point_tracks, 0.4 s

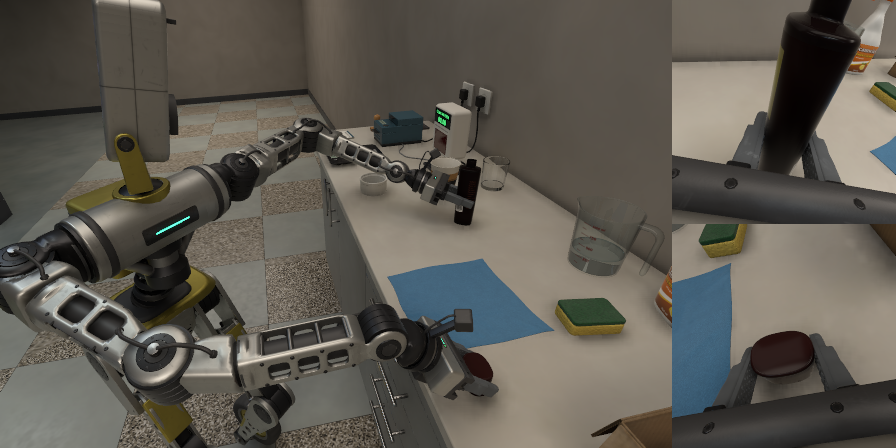R 230 240 614, 80 43 42, 18 49 -85, 53. L 359 -64 1021, 89 40 -23, -42 48 -78, 34. Camera 550, -4 -86 -51
0: (425.2, 349.8, 0.564)
1: (466.7, 353.6, 0.645)
2: (489.4, 391.1, 0.583)
10: (426.4, 182.7, 1.049)
11: (467.1, 203.6, 1.001)
12: (469.9, 195.1, 1.042)

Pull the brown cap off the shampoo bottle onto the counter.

0: (425.1, 350.5, 0.565)
1: (467.7, 356.6, 0.642)
2: (487.4, 389.2, 0.588)
10: (426.8, 183.3, 1.055)
11: (467.6, 203.3, 1.010)
12: (469.9, 196.4, 1.044)
